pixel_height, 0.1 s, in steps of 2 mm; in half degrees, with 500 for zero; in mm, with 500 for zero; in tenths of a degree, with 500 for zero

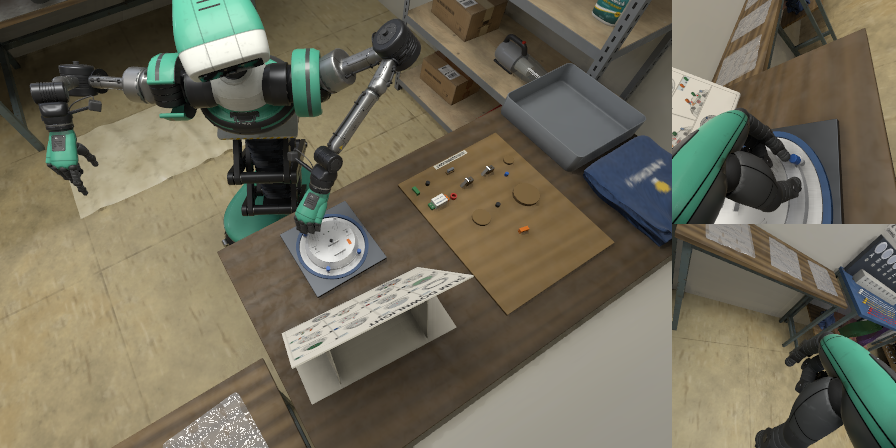R -689 857 651, 0 100 0, 2 0 -100, 55, tips 15 -1 125, 15 94 125, 6 43 74, -10 40 66, -22 39 60. L -110 1008 577, 0 100 -1, 50 0 86, 10, tips 15 -29 125, 15 -65 126, 6 -44 75, -10 -40 66, -21 -39 60. Base. Camera 1870, -3 87 50, 100 3 0

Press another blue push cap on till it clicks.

R088176507500500500499t500500500i500500501m500500500r500500500l500500500 L308225429500500500499t500500500i500501500m500500500r500500500l500500500
